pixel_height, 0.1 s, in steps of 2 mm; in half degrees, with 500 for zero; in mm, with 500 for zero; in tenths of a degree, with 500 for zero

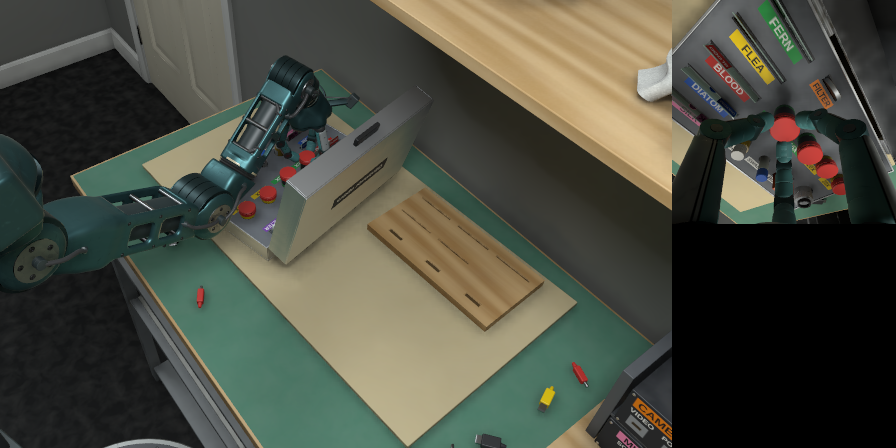R -44 950 1038, 1 100 0, -30 0 -95, 28, tips 0 -21 152, 20 11 152, -20 12 152. Base. Camera 1900, 1 75 67, 100 -1 0

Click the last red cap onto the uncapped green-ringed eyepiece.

R306154473500500500485t500510495i485493493m515493493 B500500500
